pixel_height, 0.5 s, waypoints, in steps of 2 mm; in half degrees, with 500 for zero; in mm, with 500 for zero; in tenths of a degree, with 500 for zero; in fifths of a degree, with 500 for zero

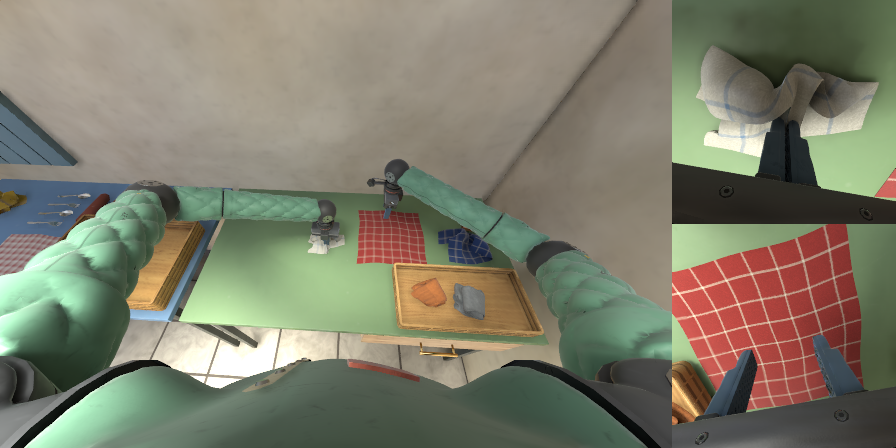R 214 727 630, -1 100 0, 11 0 99, 55. L -43 840 545, 0 100 0, 99 0 -11, 2. Base. Head 0 52. Camera 1668, 0 79 61, 100 0 0

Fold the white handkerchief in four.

R385209471500500500500 L326232430500500500498 B500499500
